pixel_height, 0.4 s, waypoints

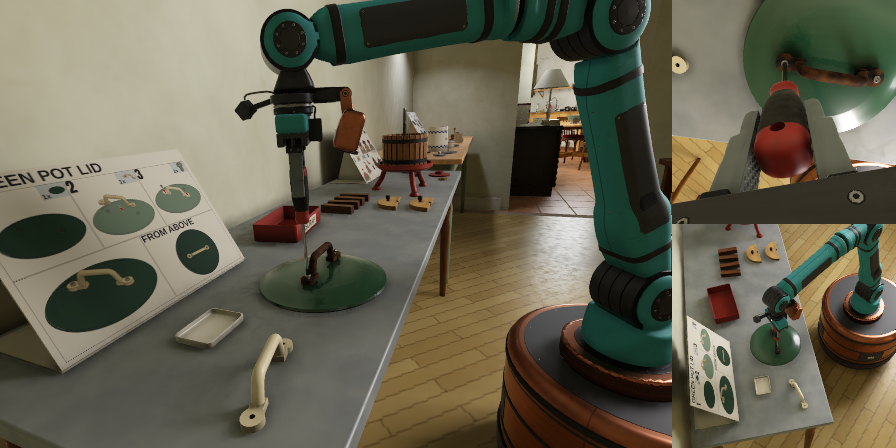R -69 113 612, 0 100 0, -1 0 100, 31. Camera 319, -1 28 96, 100 5 0

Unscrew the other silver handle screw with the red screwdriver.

R298184210500501500490
